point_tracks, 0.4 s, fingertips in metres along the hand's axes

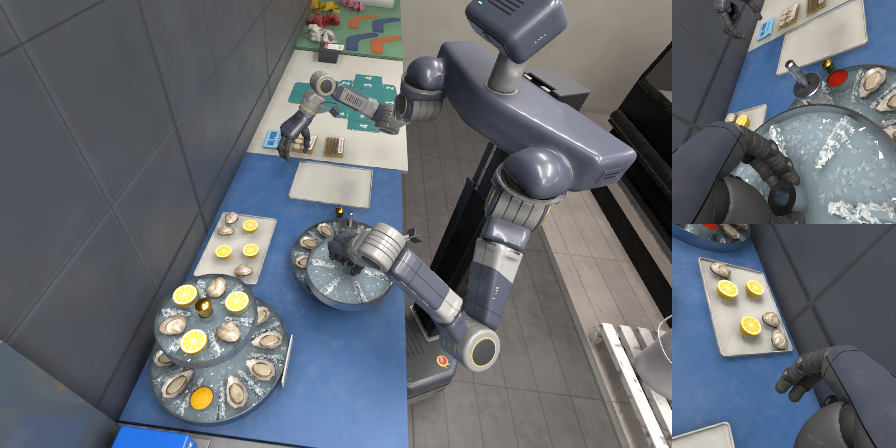R -134 -237 1202, -7 68 73, -78 42 -47, 59, tips 15 10 124, 24 83 125, 6 83 125, -10 40 66, -21 39 60. L 35 100 861, -7 68 73, 40 69 -60, 20, tips 14 -28 124, 24 -62 125, 6 -64 125, -10 -43 56, -22 -42 51. Base. Camera 910, 6 -68 -73
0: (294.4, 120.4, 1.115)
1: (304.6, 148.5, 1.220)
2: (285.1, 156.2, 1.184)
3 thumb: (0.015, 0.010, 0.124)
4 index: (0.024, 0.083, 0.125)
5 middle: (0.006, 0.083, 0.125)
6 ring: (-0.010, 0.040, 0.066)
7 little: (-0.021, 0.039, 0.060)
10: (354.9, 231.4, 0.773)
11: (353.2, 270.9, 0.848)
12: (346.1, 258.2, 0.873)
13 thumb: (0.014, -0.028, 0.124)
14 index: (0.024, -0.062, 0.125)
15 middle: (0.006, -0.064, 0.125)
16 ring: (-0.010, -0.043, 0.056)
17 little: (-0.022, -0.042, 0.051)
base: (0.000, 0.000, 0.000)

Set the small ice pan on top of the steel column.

0: (294.5, 120.4, 1.115)
1: (304.6, 148.5, 1.220)
2: (285.2, 156.2, 1.184)
4 index: (0.023, 0.083, 0.125)
5 middle: (0.006, 0.084, 0.125)
10: (357.6, 198.8, 0.760)
11: (354.3, 239.6, 0.840)
12: (349.6, 232.0, 0.855)
13 thumb: (0.017, -0.054, 0.114)
14 index: (0.022, -0.049, 0.120)
15 middle: (0.006, -0.051, 0.119)
17 little: (-0.021, -0.041, 0.051)
